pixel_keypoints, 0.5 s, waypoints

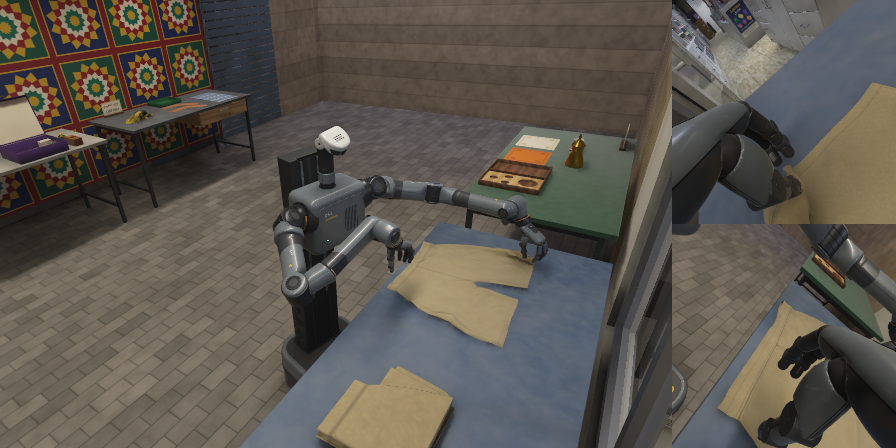R 231 148 1623, 6 87 49, 58 -43 69, 63, tips 17 7 124, 27 86 125, 6 86 124, -16 86 121. L 794 134 1760, 1 89 45, -72 -30 62, 24, tips 16 -27 124, 25 -68 126, 6 -68 125, -15 -73 122. Base. Camera 1071, -5 -87 -49

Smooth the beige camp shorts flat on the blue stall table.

R560517500555564502564550498t500500500i500500500m500500500r500500499 L697506499683540504701549494t500515499i501486498m500487500r500491499 B500500500
